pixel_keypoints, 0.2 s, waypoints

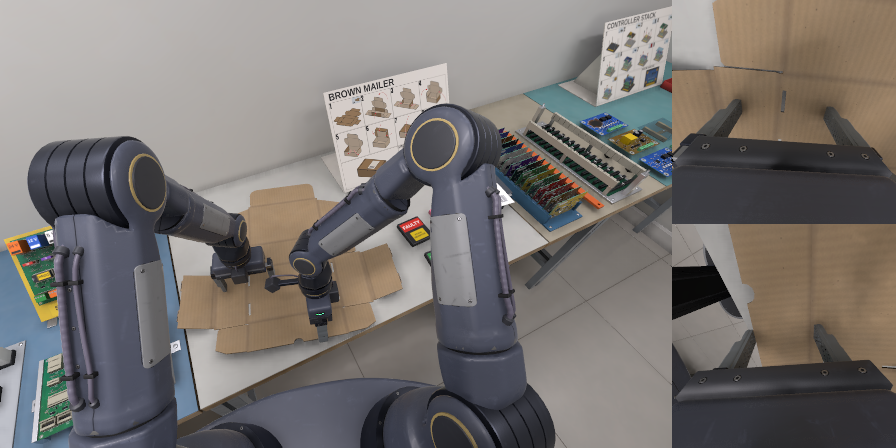R -36 222 744, 4 76 65, -18 -63 75, 77. L -221 147 813, 0 61 79, 98 -15 11, 110. Base. Head -10 52. Camera 1545, 0 -62 -79

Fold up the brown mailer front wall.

R477578539486660506481618512 L402553513439583511387596511 B500500500 E499500
